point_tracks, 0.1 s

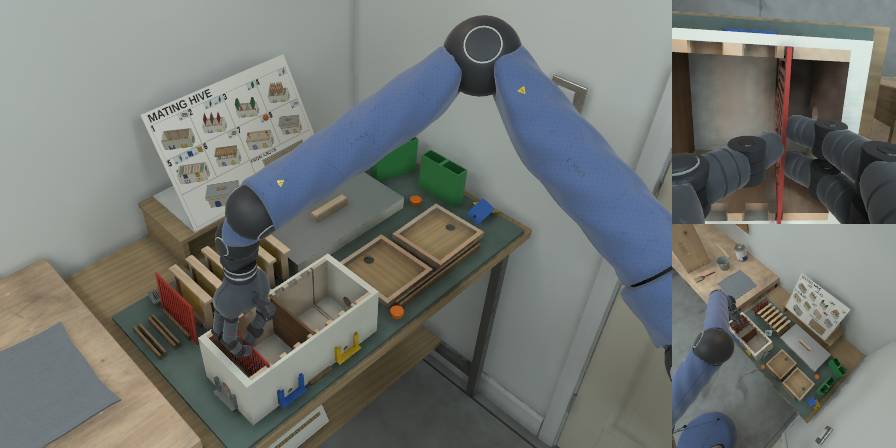R -176 228 1298, -4 78 63, -74 40 -54, 0, tips 0 -11 176, 15 9 178, -15 9 178. Base. Camera 1189, -1 -75 -66
0: (241.5, 296.0, 1.223)
1: (248.8, 337.0, 1.304)
2: (240.5, 342.1, 1.293)
3: (0.000, -0.011, 0.176)
4: (0.015, 0.009, 0.178)
5: (-0.015, 0.009, 0.178)
base: (0.000, 0.000, 0.000)

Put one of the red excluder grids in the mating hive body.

0: (242.3, 299.6, 1.229)
1: (249.3, 340.2, 1.309)
2: (241.1, 345.3, 1.298)
3: (0.000, 0.002, 0.170)
4: (0.015, -0.001, 0.174)
5: (-0.015, -0.002, 0.172)
